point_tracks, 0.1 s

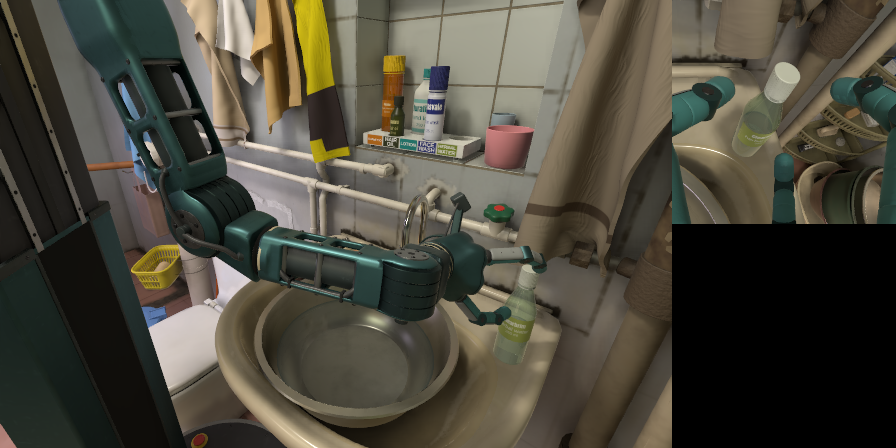R 265 85 517, 89 23 40, 25 49 -84, 82, tips 0 -50 152, 42 24 152, -43 25 152. Base. Camera 577, -1 -91 -42
0: (447.9, 263.5, 0.470)
1: (485.7, 258.7, 0.560)
2: (530.9, 300.4, 0.475)
3: (0.000, -0.050, 0.152)
4: (0.042, 0.024, 0.152)
5: (-0.043, 0.025, 0.152)
base: (0.000, 0.000, 0.000)

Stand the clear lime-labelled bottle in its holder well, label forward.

0: (461.9, 247.5, 0.452)
1: (486.6, 252.2, 0.556)
2: (540.3, 293.2, 0.466)
3: (0.000, -0.053, 0.152)
4: (0.045, 0.026, 0.152)
5: (-0.045, 0.027, 0.152)
